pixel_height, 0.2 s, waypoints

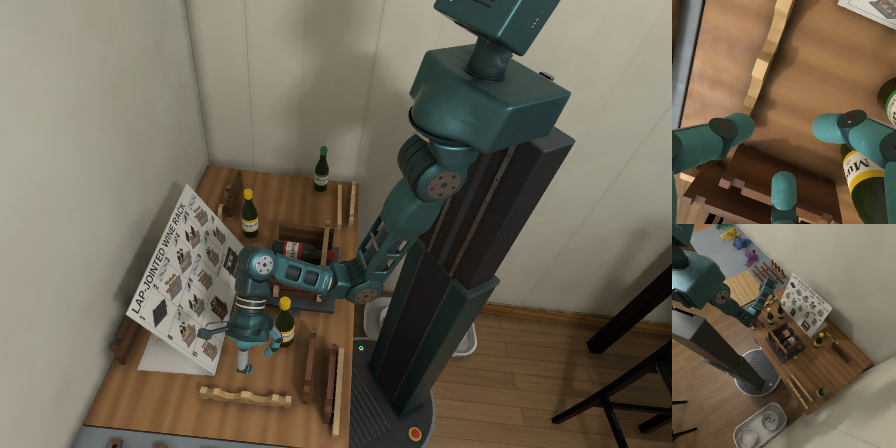R -100 880 439, 4 100 -9, 20 8 98, 47, tips 0 -32 152, 27 16 152, -27 16 152. Base. Camera 1026, 7 71 70, 100 -10 0

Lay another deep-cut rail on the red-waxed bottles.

R246376102507488504501t500499500i500501500m500500500 B500500500
